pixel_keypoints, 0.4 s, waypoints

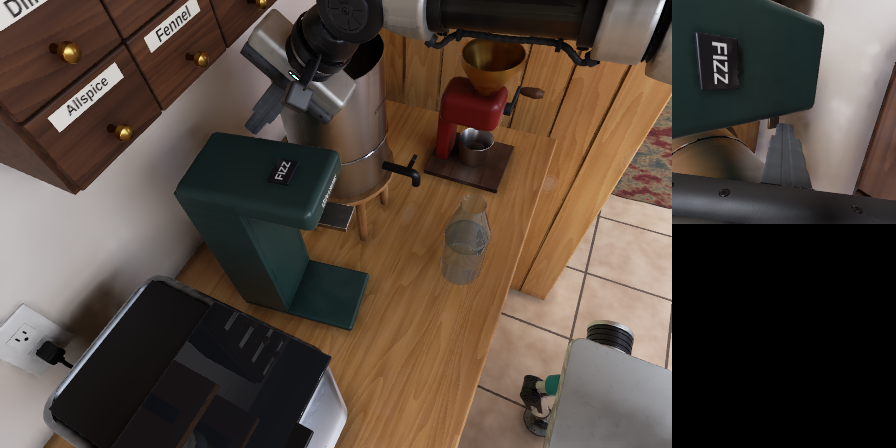R -115 -147 630, -52 25 82, -75 -59 -30, 0. Camera 759, -12 -58 -81

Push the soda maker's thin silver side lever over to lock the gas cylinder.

R448306547420371539409358539
